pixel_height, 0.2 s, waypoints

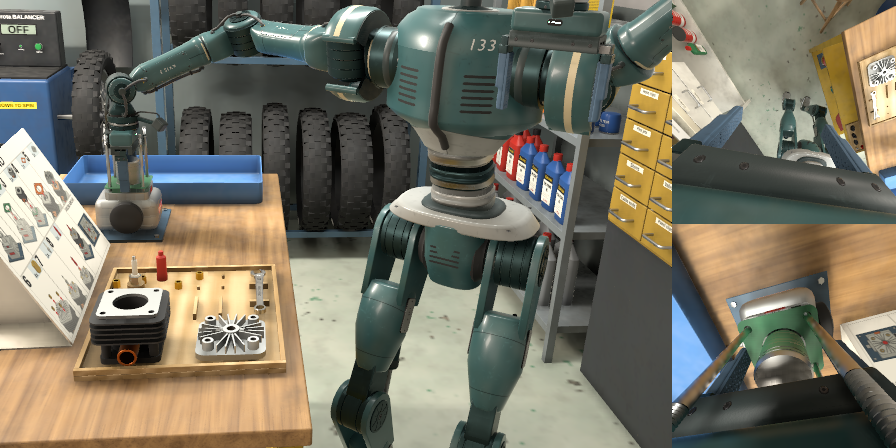R -456 501 1536, 2 100 0, 10 0 -100, 95. L 283 178 914, 0 100 0, -86 0 51, 110. Base. Camera 617, 1 36 93, 100 -3 0

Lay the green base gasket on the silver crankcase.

R128181109500500500497 L547105440 B500500500
